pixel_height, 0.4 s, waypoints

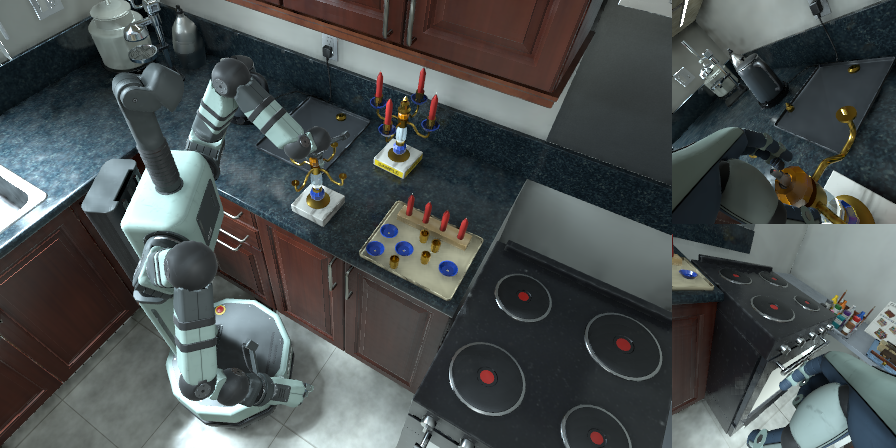R -106 1075 380, 10 91 40, 97 0 -24, 32, tips 13 9 104, 12 70 105, 5 37 62, -9 34 55. L -77 989 1035, 18 98 13, 59 0 -81, 51, tips 12 -7 105, 20 -70 106, 5 -71 106, -8 -33 53. Base. Camera 1212, -1 78 62, 100 1 0

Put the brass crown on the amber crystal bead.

R296384137500500500499i500500500m500500500r500500500 L314157228500500500501t500501500i500500500m500500500r500500501 B500500500
